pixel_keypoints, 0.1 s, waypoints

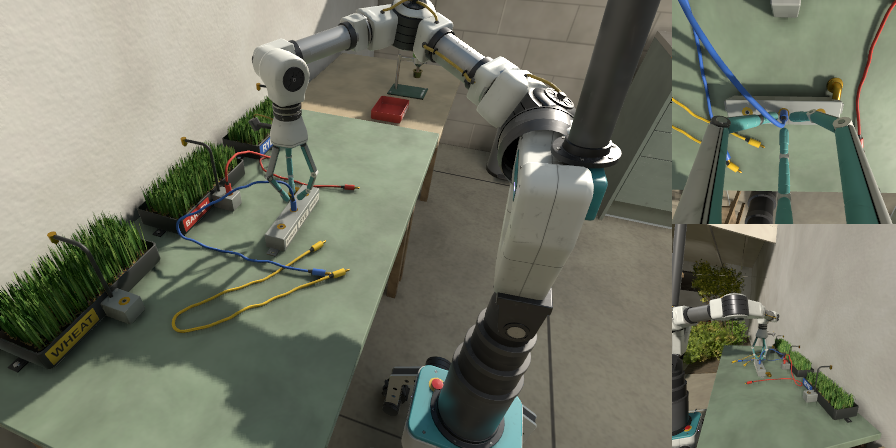R -104 -72 980, -1 77 64, 76 -41 51, 20, tips 0 -17 199, 14 8 199, -14 8 199. Base. Camera 666, 2 -76 -65

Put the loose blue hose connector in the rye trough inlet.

R452377486447450484464439490t500495500i505502500m495503501 B500500500
